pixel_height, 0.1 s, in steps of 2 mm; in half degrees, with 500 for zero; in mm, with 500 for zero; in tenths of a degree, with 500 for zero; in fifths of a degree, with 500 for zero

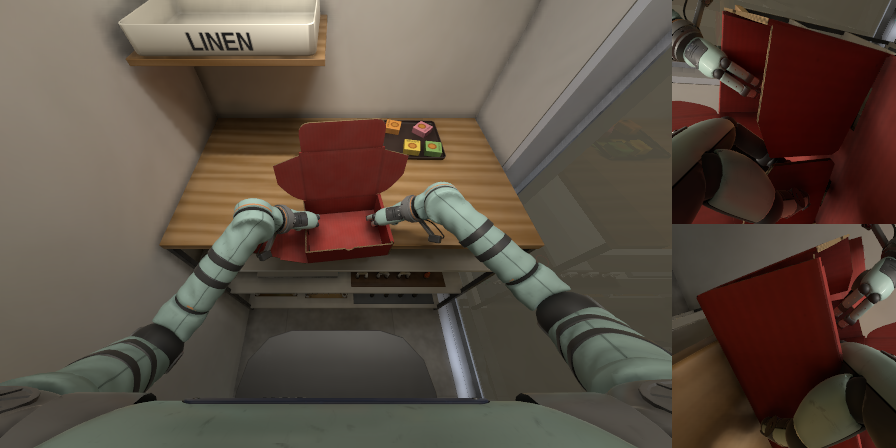R 125 552 364, -4 89 46, -99 0 -10, 7, tips 11 30 104, 18 48 104, 4 51 104. L -79 533 349, -9 83 55, -99 -1 -14, 1, tips 14 -31 104, 18 -45 106, 3 -44 106. Base. Head 0 52. Camera 1390, 0 84 54, 100 0 0

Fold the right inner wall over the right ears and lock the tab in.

R379221417501499501493t503509497i500495498m500500500 L306220429492500498515t500507500i500490500m500490500 B500500500
